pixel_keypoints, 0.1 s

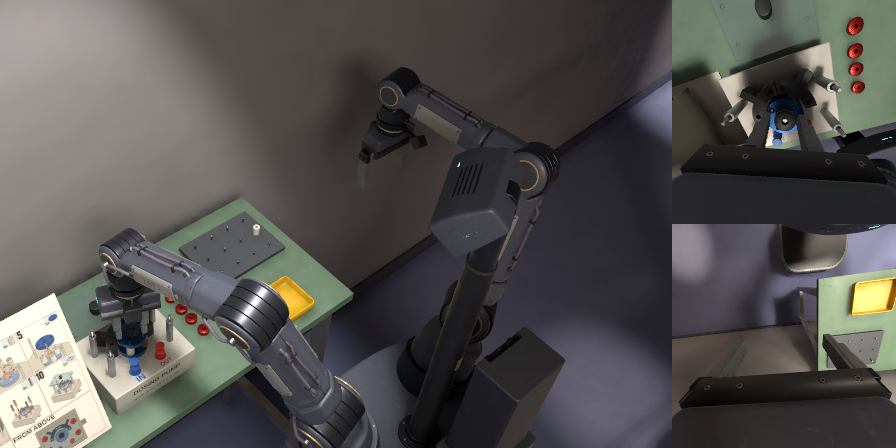R 100 -118 1868, -12 70 71, -73 42 -54, 110. L -400 204 1653, -12 69 71, 92 -19 34, 38. Base. Camera 1479, 12 -70 -71

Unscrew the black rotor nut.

R553356500 L292596500312654498279656503 B500500500
